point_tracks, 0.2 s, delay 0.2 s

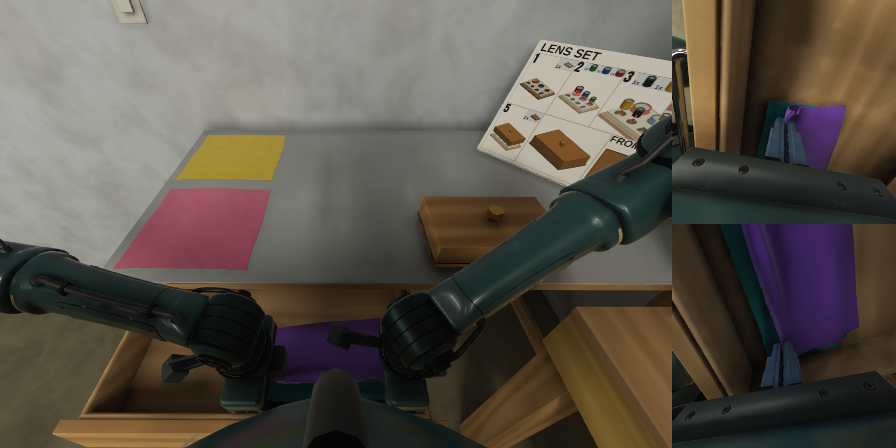R 87 245 467, 0 65 76, 0 -76 65, 2. L -113 246 466, 0 65 76, 0 -76 65, 3. Base. Head 0 43. Camera 1286, 0 -73 -68
0: (402.8, 354.6, 0.375)
1: (390.5, 385.3, 0.460)
2: (388.9, 369.8, 0.474)
10: (246.9, 354.6, 0.375)
11: (265.1, 370.4, 0.474)
12: (262.8, 386.2, 0.459)
base: (0.000, 0.000, 0.000)
head: (0.000, 0.751)

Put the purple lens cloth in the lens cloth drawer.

0: (402.9, 354.4, 0.375)
1: (391.2, 391.3, 0.454)
2: (388.3, 364.0, 0.479)
10: (246.9, 354.7, 0.375)
11: (265.9, 365.1, 0.479)
12: (262.0, 392.0, 0.454)
